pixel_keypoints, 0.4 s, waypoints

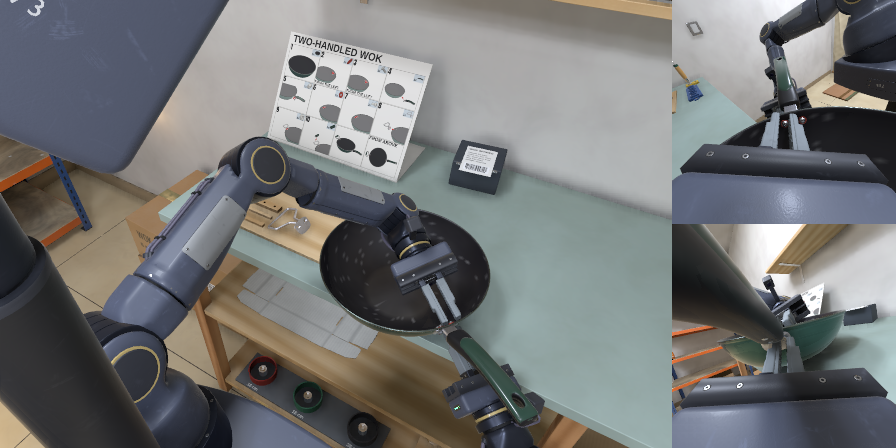R 202 191 804, -35 -81 48, 90 -15 40, 7. L 193 156 806, 34 78 -53, -91 41 1, 13. Base. Camera 746, 0 -74 -67

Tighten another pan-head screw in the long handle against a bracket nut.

R650768500611666501621662499 L578550498605635492619629512 B500500500
